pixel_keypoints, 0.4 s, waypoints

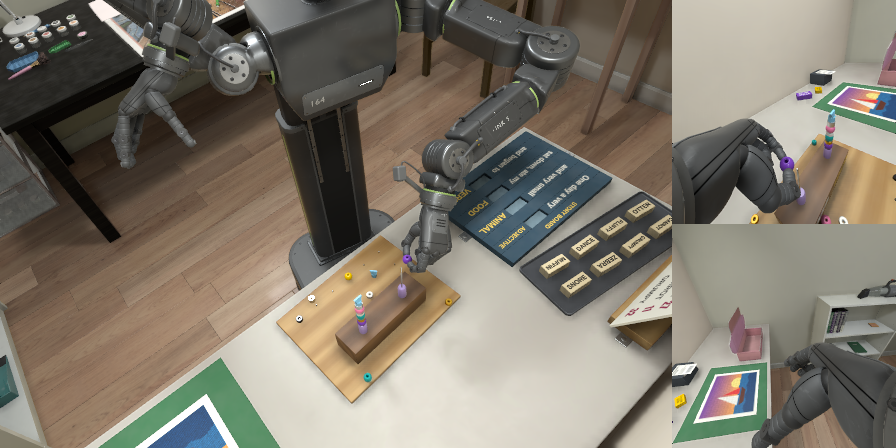R -264 -108 696, 29 94 19, -96 29 2, 81, tips 13 -10 103, 18 89 104, 3 90 105, -11 90 102, -24 88 86. L 133 71 872, -40 65 64, -20 -75 63, 6, tips 15 -25 91, 15 -50 92, 5 -37 55, -8 -35 49, -19 -34 45. Base. Camera 906, -13 -62 -77

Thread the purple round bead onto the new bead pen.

R292269500354375500290405500 L602496501566554499569566503t500496499i501504498m500500501r500500500l500500500 B500500500
